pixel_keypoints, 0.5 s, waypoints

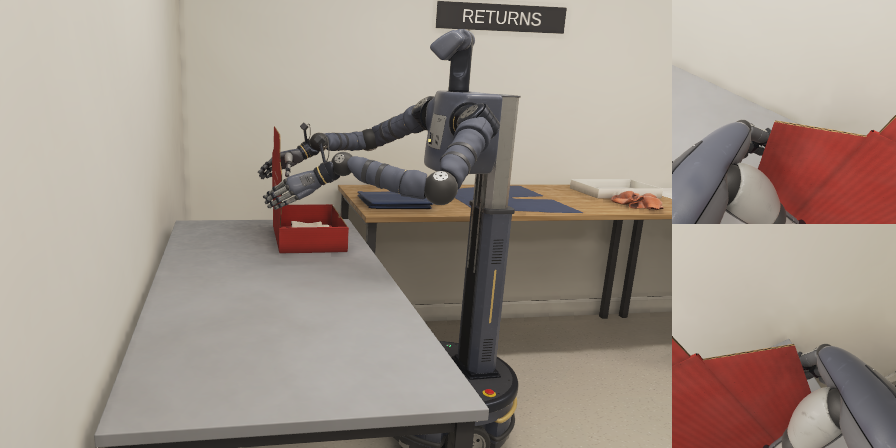R -232 -190 2227, -36 75 -55, -89 -11 44, 96, tips 15 -12 123, 21 105 125, 4 106 125, -13 107 122, -28 103 103. L -170 -92 1857, -57 42 70, 70 -19 69, 96, tips 15 12 123, 21 -104 125, 4 -106 125, -13 -107 122, -28 -105 102. Base. Camera 586, 3 -97 -25

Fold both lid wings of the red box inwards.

R454392489446426489426421501t500500500i500501500m500500500r500500500l500501500 L468425516452448509432459498t500500500i500498500m500500500r500500500l500500500 B500500500
